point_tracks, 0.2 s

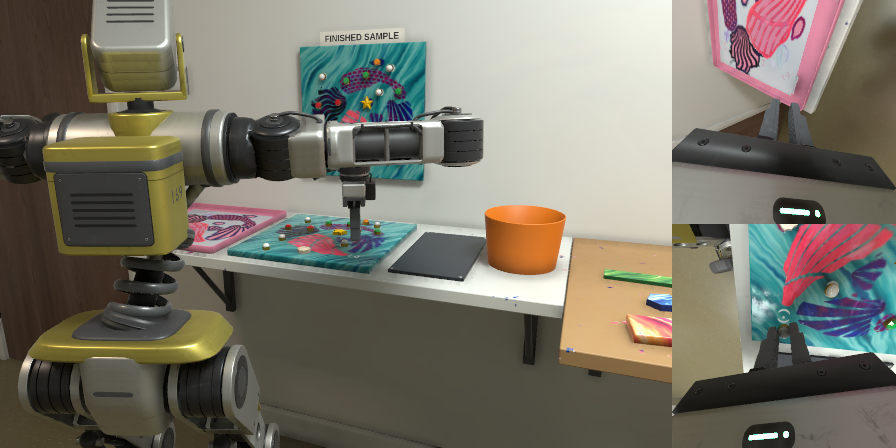R 43 21 1227, 3 96 27, 7 -27 96, 17. L -563 -75 1393, 26 65 72, -32 76 -57, 14. Base. Camera 416, -2 -96 -27
0: (353.4, 178.4, 1.195)
1: (354.3, 234.8, 1.210)
2: (354.8, 230.0, 1.245)
10: (80.0, 157.7, 1.307)
11: (104.4, 198.0, 1.384)
12: (112.0, 188.0, 1.403)
base: (0.000, 0.000, 0.000)

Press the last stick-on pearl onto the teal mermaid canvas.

0: (353.1, 182.1, 1.197)
1: (353.8, 237.3, 1.220)
2: (354.1, 234.5, 1.239)
10: (79.9, 157.7, 1.307)
11: (104.4, 198.0, 1.384)
12: (112.0, 187.9, 1.403)
